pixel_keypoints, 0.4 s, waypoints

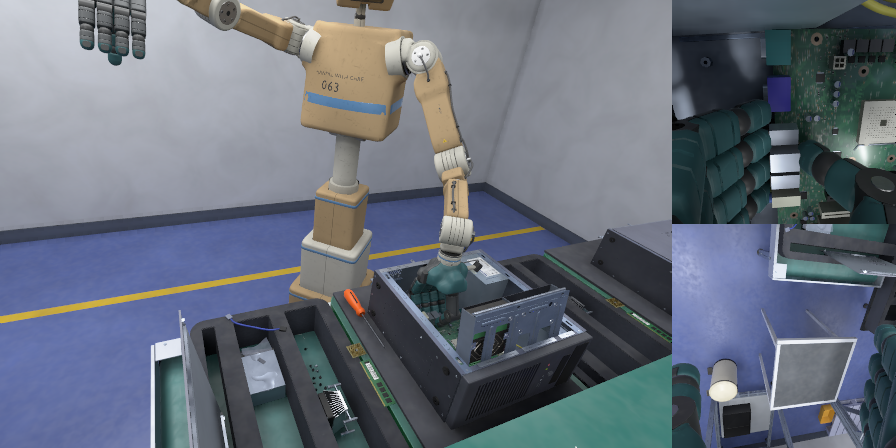R -468 -371 806, -11 97 21, 48 24 -85, 156, tips 0 -96 181, 43 93 184, 14 93 184, -14 93 184, -43 93 184. L 283 257 1083, -8 90 44, 36 43 -83, 21, tips 0 24 179, 43 -22 183, 14 -22 183, -14 -22 183, -43 -22 183. Camera 885, 9 -87 -49

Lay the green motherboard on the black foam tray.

R278146499t500500500i500500500m500500500r500500500l500500500 L613568467604622486599613473t500470486i500514496m500514496r500514496l500514496
